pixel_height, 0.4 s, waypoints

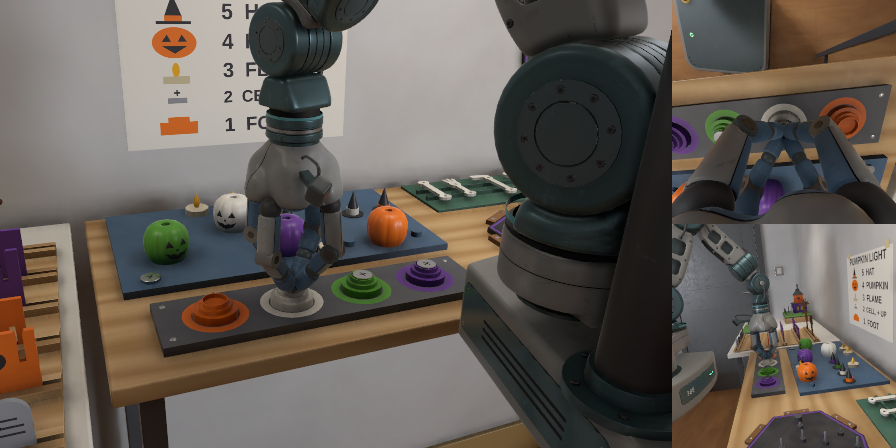R -37 330 642, 0 100 0, -89 0 46, 5, tips 0 -13 156, 12 0 156, 0 12 156, -13 0 156. Camera 377, 2 38 92, 100 -4 0

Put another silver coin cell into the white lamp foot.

R291273047500499500521t500490502i511500502m500511502r489500502
